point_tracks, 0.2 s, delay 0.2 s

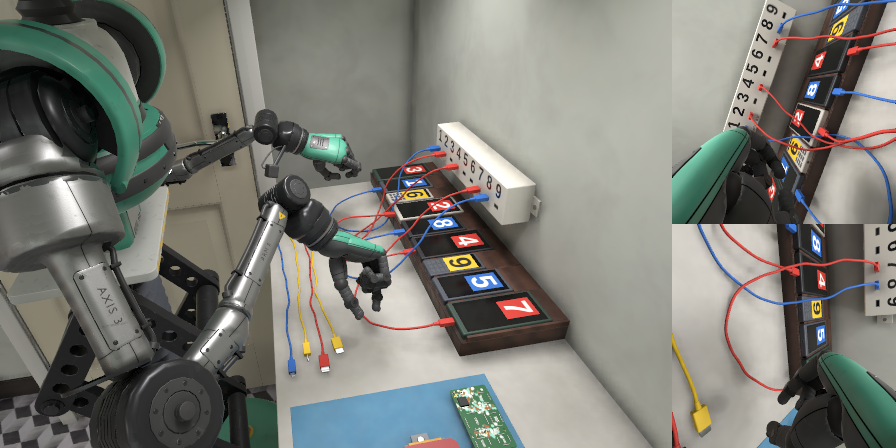R 50 133 712, 26 96 -3, 79 -20 57, 11, tips 15 28 124, 15 64 125, 6 44 74, -10 41 66, -22 39 60. L 22 -108 1035, 39 49 78, -92 11 39, 4, tips 18 -33 105, 19 -60 106, 6 -44 74, -10 -40 65, -21 -39 59. Base. Camera 1418, -6 -85 -52
0: (346.5, 233.9, 0.716)
1: (359.0, 308.6, 0.704)
2: (373.3, 302.8, 0.721)
3: (0.015, 0.028, 0.124)
4: (0.015, 0.064, 0.125)
5: (0.006, 0.044, 0.074)
6: (-0.010, 0.041, 0.066)
7: (-0.022, 0.039, 0.060)
10: (323.5, 144.8, 0.941)
11: (339.7, 177.6, 1.040)
12: (349.2, 176.0, 1.031)
13: (0.018, -0.033, 0.105)
14: (0.019, -0.060, 0.106)
15: (0.006, -0.044, 0.074)
16: (-0.010, -0.040, 0.065)
17: (-0.021, -0.039, 0.059)
base: (0.000, 0.000, 0.000)

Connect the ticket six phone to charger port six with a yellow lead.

0: (333.3, 237.7, 0.746)
1: (342.5, 309.9, 0.712)
2: (359.6, 305.8, 0.723)
3: (0.015, 0.028, 0.125)
4: (0.015, 0.065, 0.125)
6: (-0.010, 0.040, 0.066)
7: (-0.021, 0.039, 0.060)
10: (310.2, 149.4, 1.014)
11: (314.8, 184.9, 1.110)
12: (325.1, 183.3, 1.107)
13: (0.018, -0.032, 0.107)
14: (0.018, -0.062, 0.108)
16: (-0.010, -0.041, 0.066)
17: (-0.021, -0.038, 0.060)
